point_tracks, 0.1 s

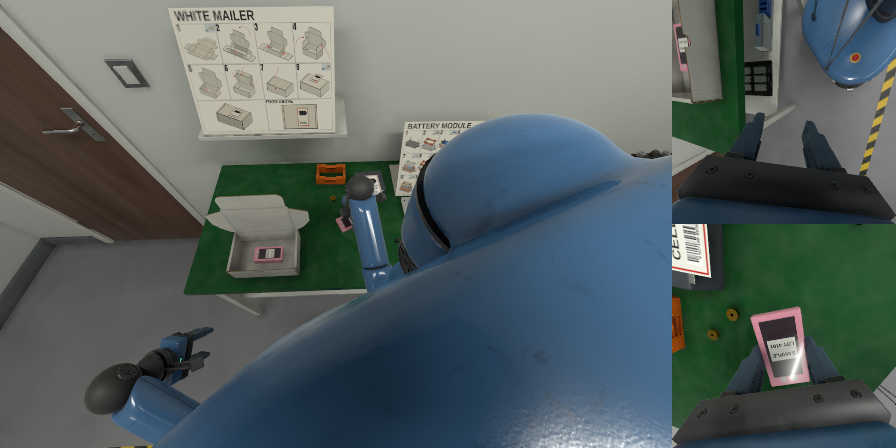R 57 -16 825, -4 36 93, 45 84 -31, 55. L -365 330 622, 15 15 98, -9 99 -14, 54. Base. Camera 800, 0 -51 -86
0: (354.4, 204.4, 0.714)
1: (345.7, 210.4, 0.837)
2: (355.4, 227.4, 0.814)
10: (165.1, 361.0, 0.505)
11: (201.2, 355.9, 0.617)
12: (205.7, 327.7, 0.628)
base: (0.000, 0.000, 0.000)

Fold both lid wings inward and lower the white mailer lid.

0: (354.1, 204.4, 0.713)
1: (345.8, 211.1, 0.835)
2: (354.8, 226.8, 0.814)
10: (164.6, 361.3, 0.505)
11: (200.9, 356.1, 0.617)
12: (205.4, 327.9, 0.628)
base: (-0.002, 0.043, -0.094)
